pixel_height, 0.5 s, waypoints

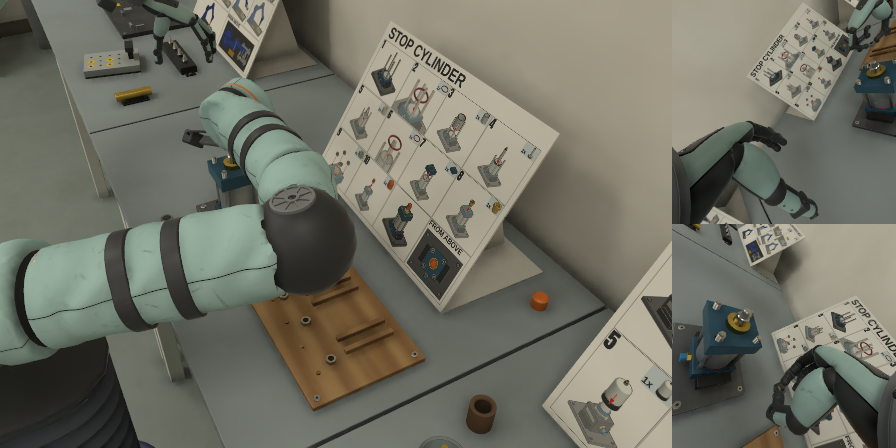R -89 561 764, 1 100 -1, 44 1 90, 4, tips 15 27 91, 15 49 92, 5 36 59. L -268 474 1037, 0 100 0, -99 0 -14, 74, tips 12 4 105, 20 -82 105, 6 -83 105. Camera 687, 0 64 77, 100 0 0

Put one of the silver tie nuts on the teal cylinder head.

R252155145501483501498t500501500i499500500m500500500 L184056212500500500501t500500500i500501500m500500500
